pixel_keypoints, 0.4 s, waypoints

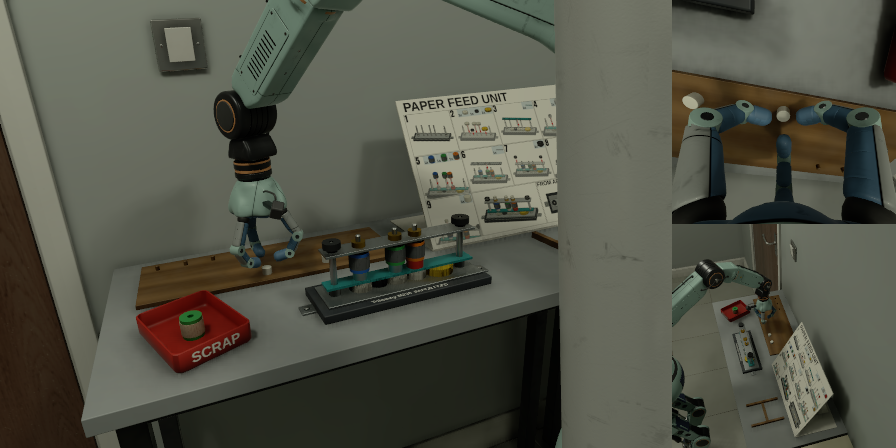R -122 64 814, 7 94 33, -100 6 5, 31, tips 0 -23 132, 20 12 133, -20 12 132. Base. Camera 357, -7 -94 -34

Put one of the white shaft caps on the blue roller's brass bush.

R422472509447568509415571509t500500500i500500500m499499500 B500500500
